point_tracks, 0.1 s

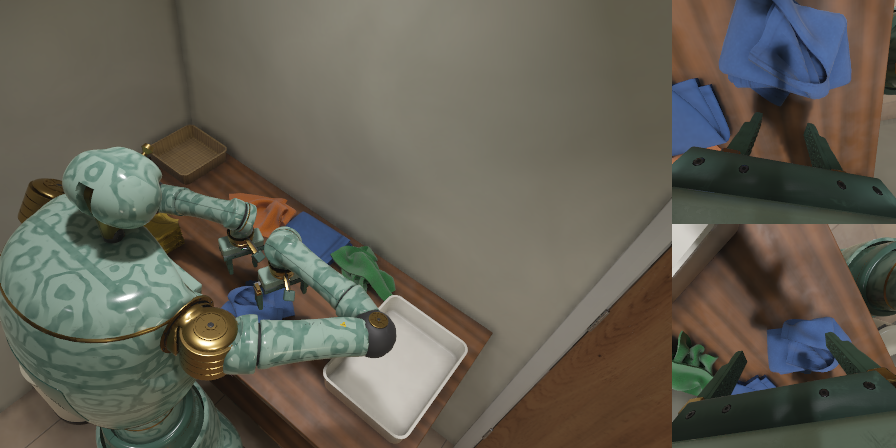R -139 186 1277, -10 65 75, -89 29 -36, 110. L -261 117 1391, -10 66 75, -90 26 -35, 59. Base. Camera 1249, 10 -65 -75
0: (281.8, 268.1, 1.187)
1: (304.0, 286.9, 1.301)
2: (257.1, 304.0, 1.254)
10: (240.1, 237.6, 1.302)
11: (228.0, 268.9, 1.377)
12: (255.2, 260.7, 1.405)
base: (0.000, 0.000, 0.000)

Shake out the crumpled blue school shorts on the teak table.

0: (281.8, 268.2, 1.187)
1: (304.1, 286.9, 1.301)
2: (257.2, 304.0, 1.254)
10: (241.5, 239.2, 1.308)
11: (230.3, 268.7, 1.388)
12: (256.5, 263.2, 1.409)
